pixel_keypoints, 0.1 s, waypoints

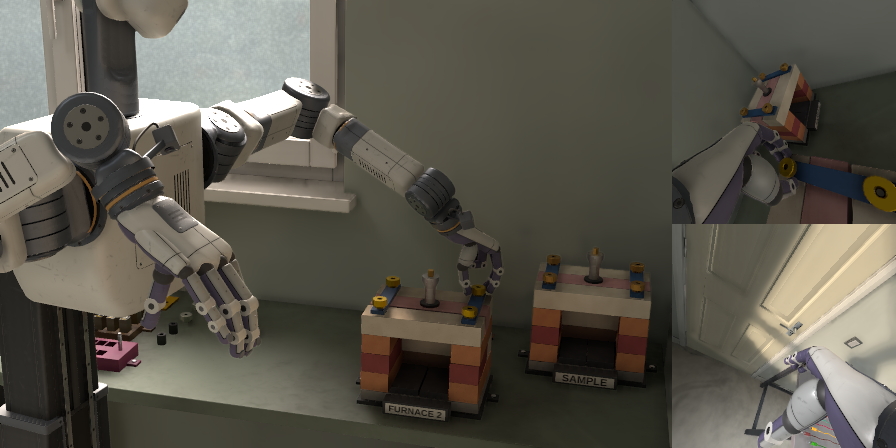R -139 105 1017, -1 95 30, 91 13 -39, 96, tips 15 -12 123, 21 106 124, 4 106 125, -13 107 122, -28 104 102. L 273 121 1929, -1 95 30, -91 12 -39, 29, tips 15 -25 125, 23 -69 125, 7 -69 125, -10 -40 66, -22 -39 59. Base. Camera 896, 0 -95 -30

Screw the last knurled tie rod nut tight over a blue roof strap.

R358486500t500500500 L644504500637598495644587504t500500500i500500500r500500500l500500500 B500500500
